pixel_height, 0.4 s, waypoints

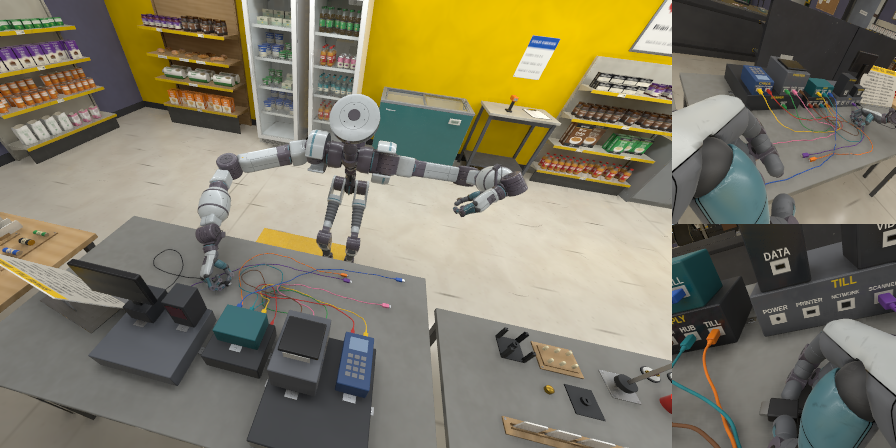R -402 1013 669, 65 70 -30, -42 0 -91, 5, tips 25 39 133, 28 74 135, 9 54 89. L 584 667 900, -68 64 35, 45 -1 89, 10, tips 24 -37 133, 26 -80 135, 9 -54 93. Base. Camera 1013, 6 67 74, 100 -9 0

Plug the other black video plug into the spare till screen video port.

R223279041500499500495t501518491i502482490m500500493 L453206346500500500501t499500500i500500500m500500500 B500500500
